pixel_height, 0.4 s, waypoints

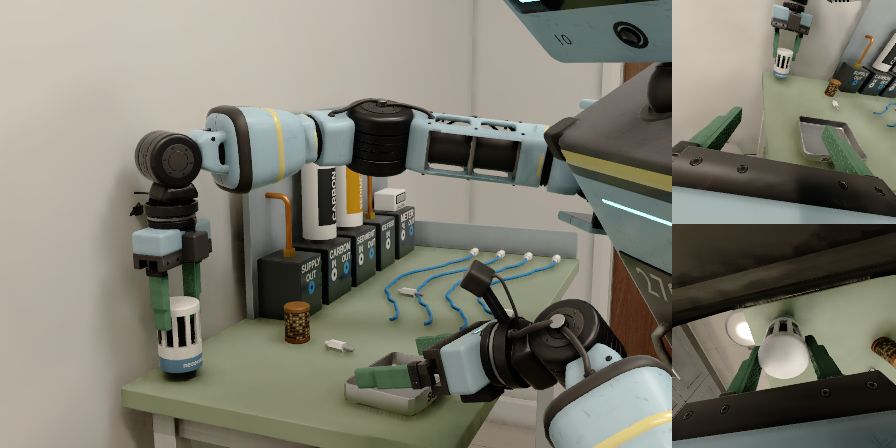R -216 324 1021, 1 100 1, 41 -1 91, 56. L 64 320 827, -76 28 59, 62 0 79, 108. Base. Camera 412, 0 20 98, 100 1 0

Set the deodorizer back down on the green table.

R177322075500500500490 L398359092500500500500 B500500500
